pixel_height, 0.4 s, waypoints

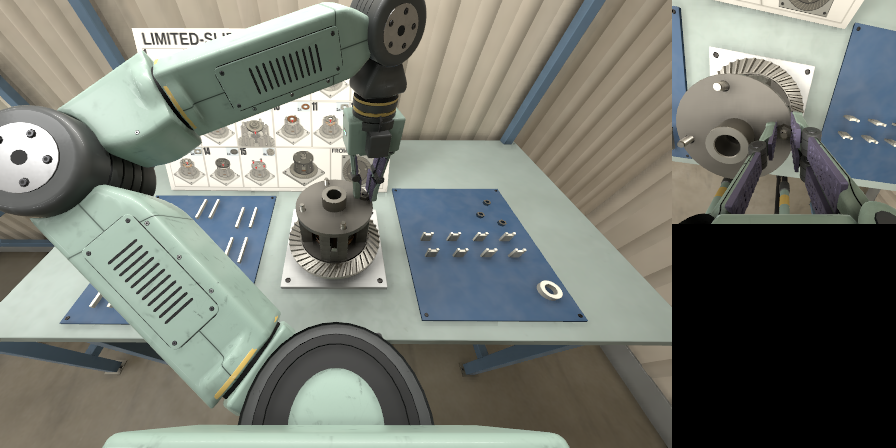R 56 296 340, 0 100 0, 99 0 16, 16. Base. Head 0 50. Camera 459, 0 77 64, 100 0 0

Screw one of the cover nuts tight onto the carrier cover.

R364188163500559500492 B500500500
